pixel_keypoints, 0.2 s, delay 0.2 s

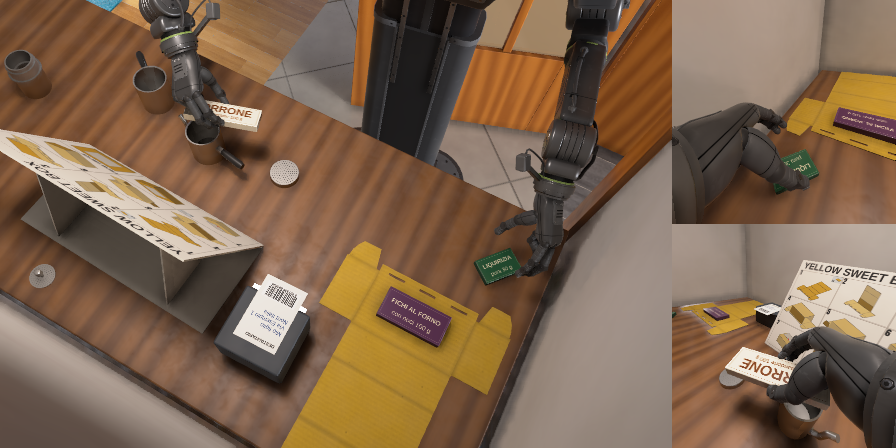R -209 -205 1021, 51 54 67, -16 83 -54, 37, tips 12 16 104, 19 65 105, 6 65 105, -8 36 47, -18 35 42. L 305 46 977, -54 53 65, -36 -85 39, 70, tips 13 2 105, 20 -81 105, 6 -80 105, -8 -34 55, -18 -32 50. Base. Camera 1758, 3 -42 -91

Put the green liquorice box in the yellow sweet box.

R338259500388318496381342504t502521495i499488498m499491497r500499500l500499501 L725487515658509512683576513t500500500i500501500m500500500r499500499l501500500 B500500500
